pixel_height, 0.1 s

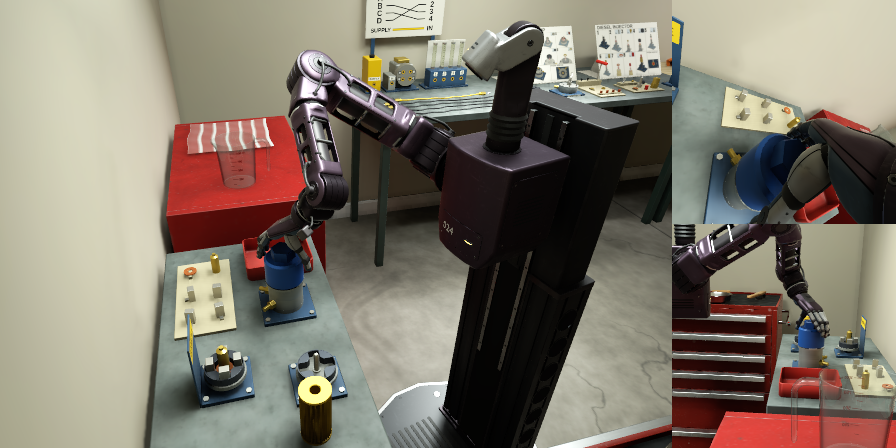R -108 579 787, 1 100 0, -91 1 42, 81, tips 13 -17 100, 17 96 101, 4 96 102, -11 96 99, -24 94 82. Base. Camera 703, 0 53 85, 100 0 0

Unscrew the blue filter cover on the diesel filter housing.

R282259125501548501500t500501500m500501499r500500500l500500500
